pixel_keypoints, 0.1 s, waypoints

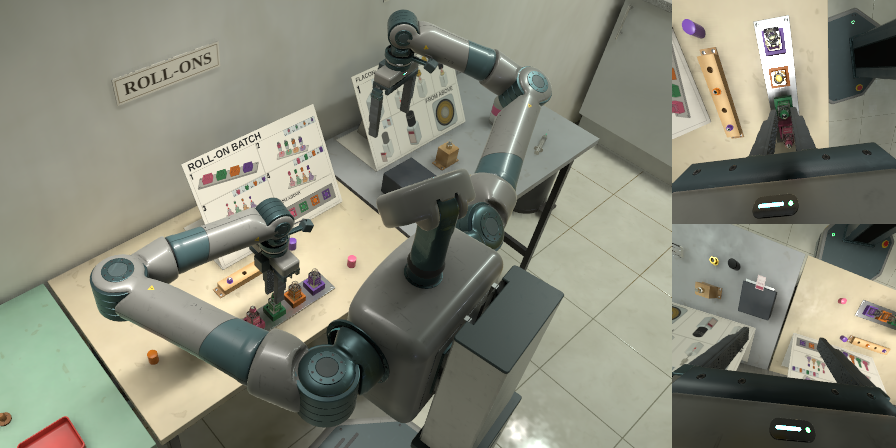R 139 -271 1678, -6 68 73, -63 54 -56, 128. L -148 166 1557, -6 69 72, 66 57 -49, 24. Base. Camera 2137, 6 -69 -72

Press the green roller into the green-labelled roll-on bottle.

R558284500568324500535363500 L438553500445611499431592501 B500500500
